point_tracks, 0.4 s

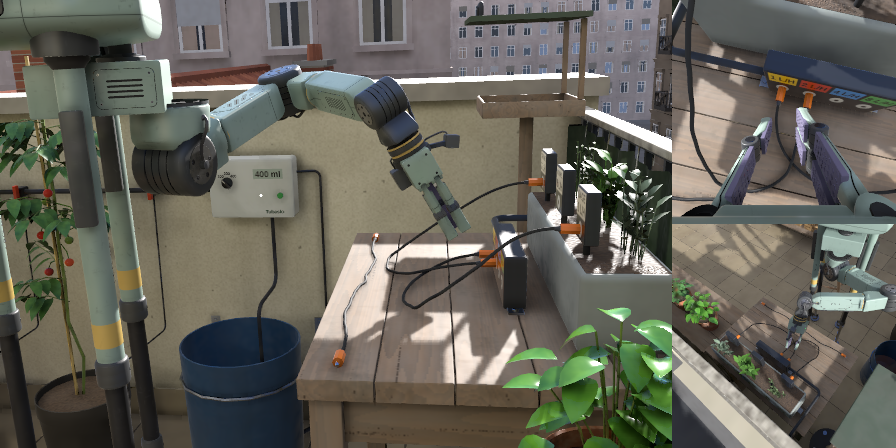R 204 -2 1190, 53 82 23, 8 22 -97, 30. Base. Camera 401, -4 -97 -25
0: (416.8, 164.8, 1.162)
1: (447.2, 218.7, 1.214)
2: (454.3, 225.1, 1.166)
base: (0.000, 0.000, 0.000)

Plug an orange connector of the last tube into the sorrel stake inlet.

0: (397.8, 170.0, 1.197)
1: (428.7, 217.7, 1.260)
2: (442.1, 221.1, 1.213)
